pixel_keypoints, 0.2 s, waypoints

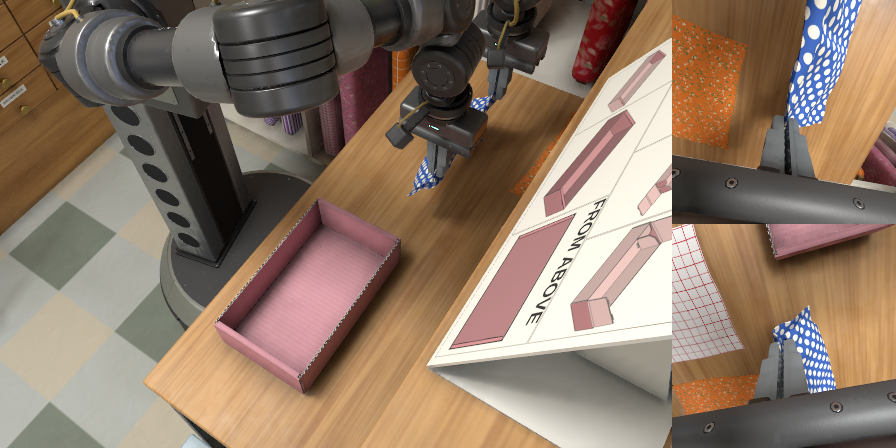R 152 -86 929, 8 56 83, -81 -45 37, 3. L 261 -218 1012, 8 56 83, -82 -44 37, 3. Base. Camera 887, -8 -56 -83

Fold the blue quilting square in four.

R584319517586407516576400514 L650200514636287512646292514 B501500500
